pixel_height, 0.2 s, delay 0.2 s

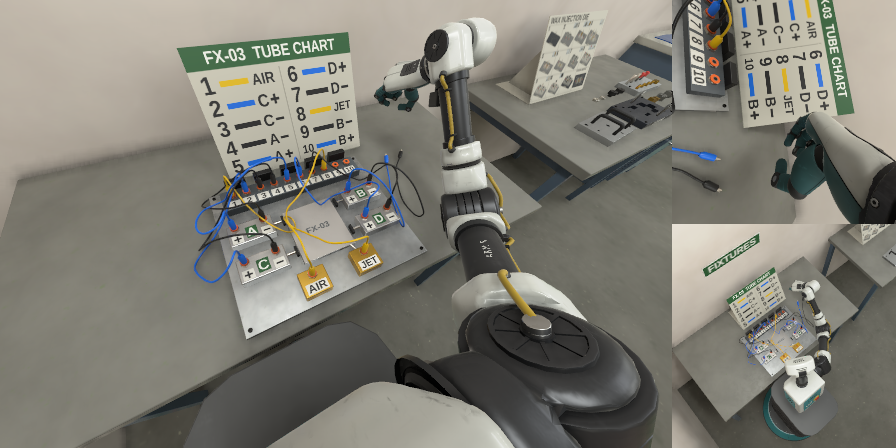R 184 331 610, 15 90 41, -94 0 35, 10, tips 18 29 107, 18 65 108, 6 43 74, -9 41 66, -21 39 60. Base. Head -27 48. Camera 487, 6 84 55, 100 -7 0

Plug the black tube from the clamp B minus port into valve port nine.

R404107150518496494501t500499500i500500500m500500500r500500500l500500500 B500500500
